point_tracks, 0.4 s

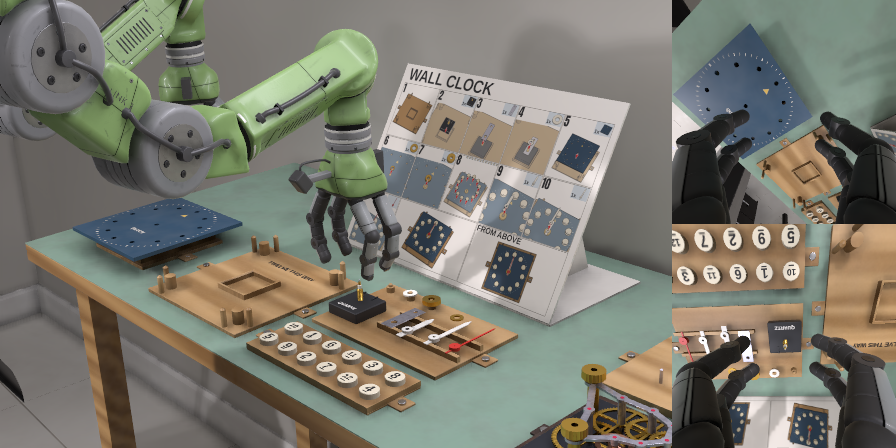R 25 43 1328, 6 94 34, -64 -23 74, 68, tips 18 -45 147, 18 38 147, -18 38 147, -18 -38 147. L -221 -109 1610, 7 94 35, 100 -8 4, 79, tips 18 48 147, 18 -47 147, -18 -47 147, -18 47 147. Base. Camera 588, -6 -93 -35
0: (348.9, 168.2, 1.287)
1: (375.9, 264.1, 1.296)
2: (332.4, 247.2, 1.360)
3: (0.018, -0.045, 0.147)
4: (0.018, 0.038, 0.147)
5: (-0.018, 0.038, 0.147)
6: (-0.018, -0.038, 0.147)
10: (187.5, 80.7, 1.569)
11: (227.3, 152.2, 1.612)
12: (165.2, 157.3, 1.608)
13: (0.018, 0.048, 0.147)
14: (0.018, -0.047, 0.147)
15: (-0.018, -0.047, 0.147)
16: (-0.018, 0.047, 0.147)
base: (0.000, 0.000, 0.000)

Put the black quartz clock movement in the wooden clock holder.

0: (348.1, 181.9, 1.296)
1: (376.2, 277.0, 1.305)
2: (331.9, 259.2, 1.371)
3: (0.018, -0.043, 0.147)
4: (0.018, 0.043, 0.147)
5: (-0.018, 0.043, 0.147)
6: (-0.018, -0.043, 0.147)
10: (143.5, 91.0, 1.619)
11: (182.4, 157.4, 1.678)
12: (122.4, 167.4, 1.645)
14: (0.018, -0.048, 0.147)
15: (-0.018, -0.048, 0.147)
16: (-0.018, 0.048, 0.147)
